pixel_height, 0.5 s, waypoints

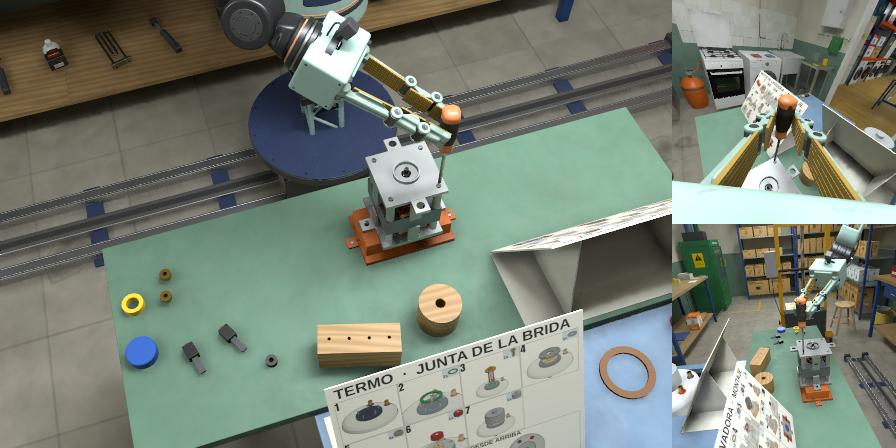R 138 920 769, 86 39 -33, -35 -3 -93, 33. Base. Camera 1286, -2 85 53, 100 3 0

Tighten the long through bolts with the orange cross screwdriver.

R438113375500497499467 B500500500
